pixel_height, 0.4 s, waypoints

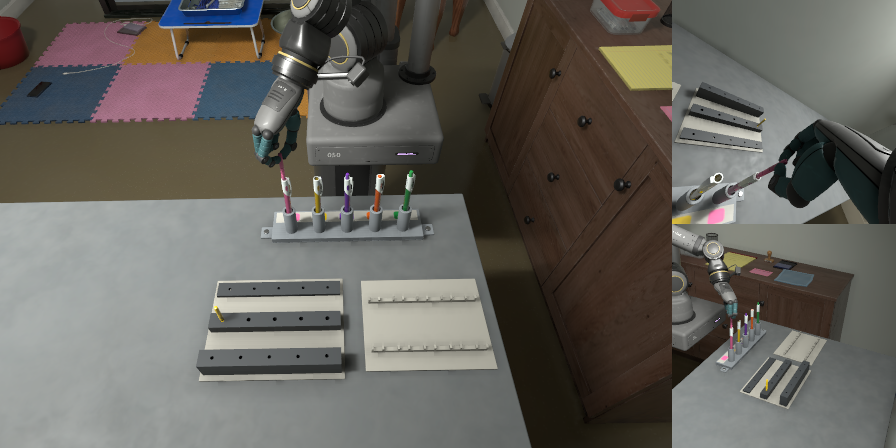R -93 423 453, -6 100 -7, -63 -10 -77, 0, tips 15 31 90, 16 46 91, 5 37 58. Base. Camera 602, -1 79 62, 100 2 0

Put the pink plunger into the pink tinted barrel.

R278163173t500502499i500498499m500500500 B500500500
